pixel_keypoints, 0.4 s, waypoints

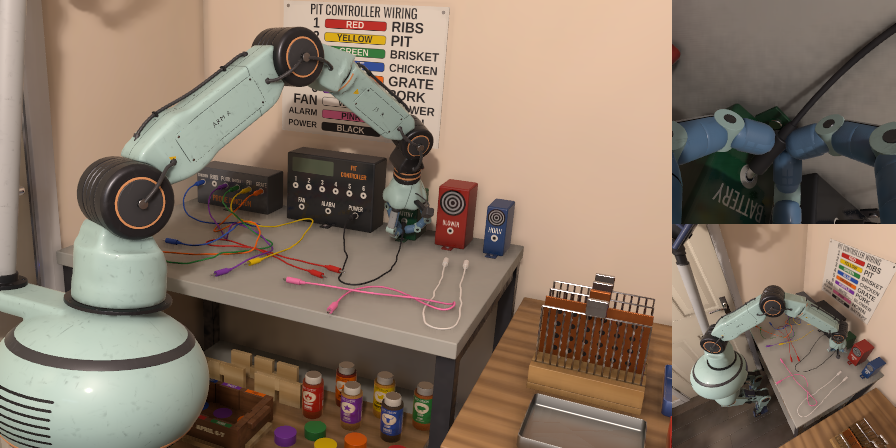R 148 18 1637, -3 79 61, -100 -4 1, 7, tips 0 -15 132, 8 6 132, -7 6 131. Base. Camera 529, 4 -95 -30

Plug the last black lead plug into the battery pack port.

R565442496565504500556503500t500511494i493489492m503487493 B500500500
